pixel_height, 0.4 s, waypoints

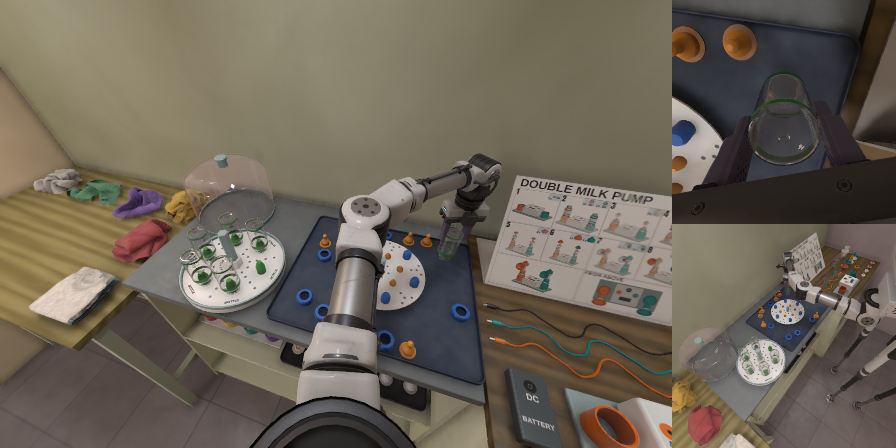R 355 526 540, 0 100 0, 100 0 5, 53. Base. Camera 627, 0 66 75, 100 0 0

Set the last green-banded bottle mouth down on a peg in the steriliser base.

R452234105500500500492 B500500500
